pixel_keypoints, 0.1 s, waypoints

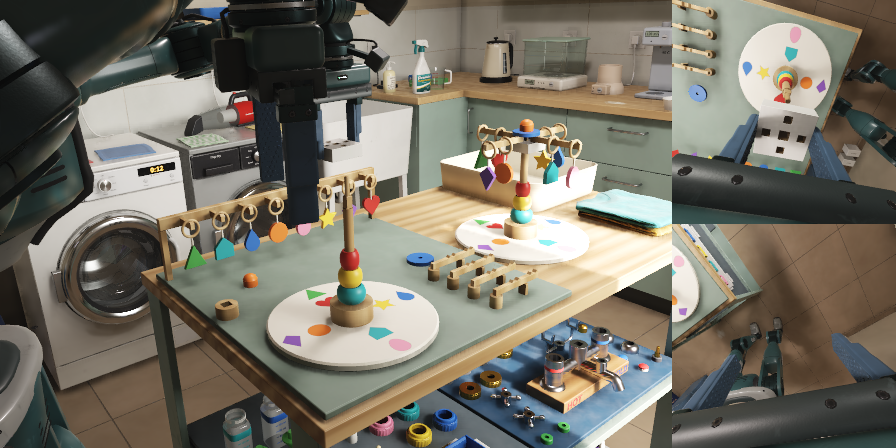R -40 -31 489, 5 94 34, 28 31 -91, 110. L 0 -118 949, 5 94 33, -80 24 -55, 58. Base. Camera 1372, -5 -94 -34

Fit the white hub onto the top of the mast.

R437203500 L504280488490406491525394486 B500500500
